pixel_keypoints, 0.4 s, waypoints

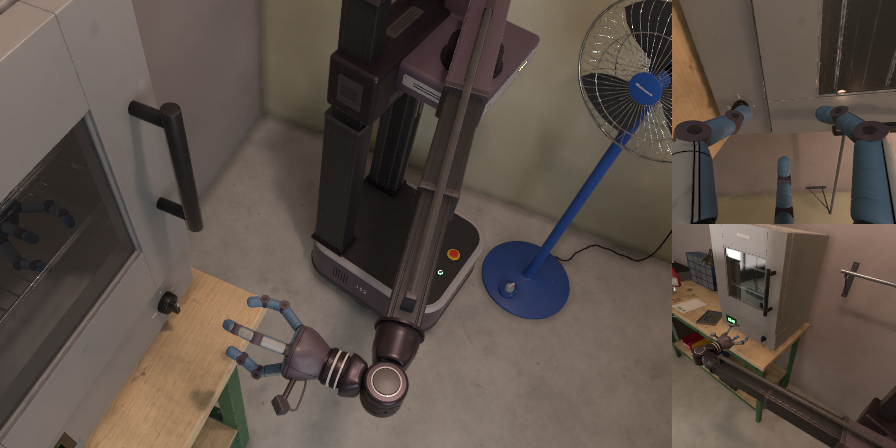R -153 167 959, -92 -35 18, 27 -89 -37, 81, tips 0 -49 147, 42 24 147, -42 24 147. Camera 2117, 7 -56 -83

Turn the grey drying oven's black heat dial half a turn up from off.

R470732591401726587414653588t500500500i500500500m500500500
